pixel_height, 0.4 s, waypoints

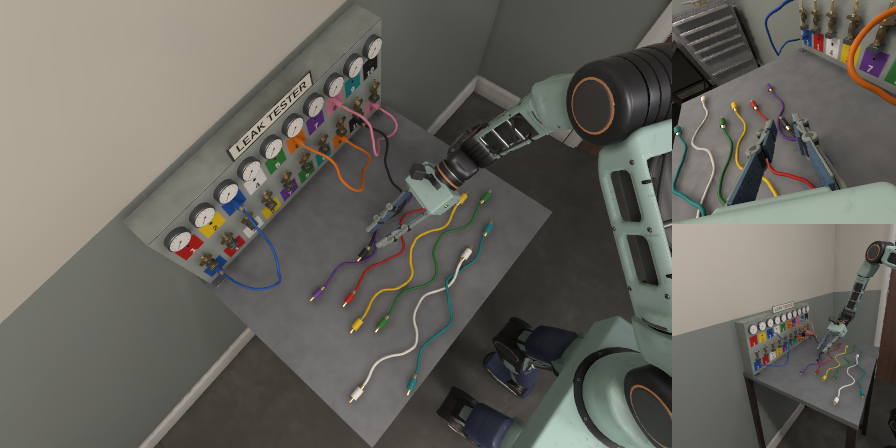R 15 871 314, -72 56 -41, -50 0 87, 28. Base. Camera 938, -9 93 36, 100 10 0

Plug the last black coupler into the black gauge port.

R369237062500473499500 B500500500
